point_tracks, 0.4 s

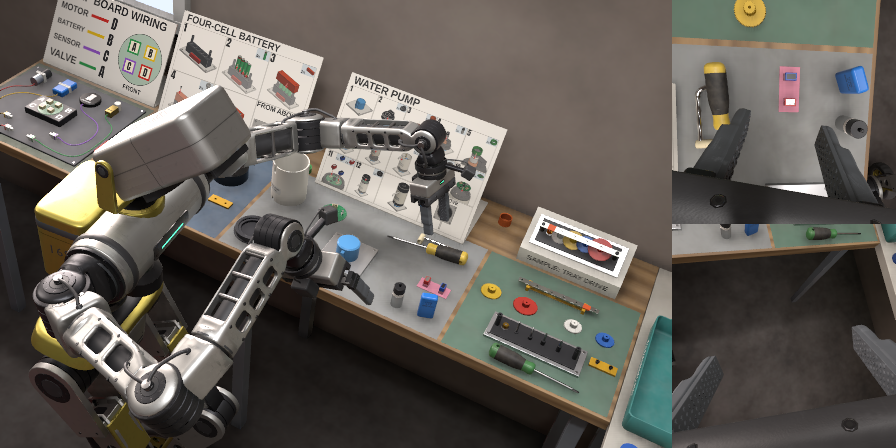R 2 116 1418, 43 47 77, 85 10 -52, 110. L 225 -4 1854, 14 86 48, -61 46 -64, 56. Base. Camera 1381, 11 -74 -67
0: (304.2, 260.6, 1.325)
1: (304.7, 285.7, 1.452)
2: (369.1, 296.3, 1.384)
10: (431.0, 173.4, 1.796)
11: (426.2, 229.2, 1.830)
12: (444.5, 213.7, 1.879)
base: (0.000, 0.000, 0.000)

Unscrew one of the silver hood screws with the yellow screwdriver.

0: (304.3, 260.6, 1.325)
1: (304.7, 285.7, 1.452)
2: (369.2, 296.4, 1.384)
10: (434.1, 172.4, 1.833)
11: (433.7, 225.5, 1.878)
12: (446.5, 206.0, 1.928)
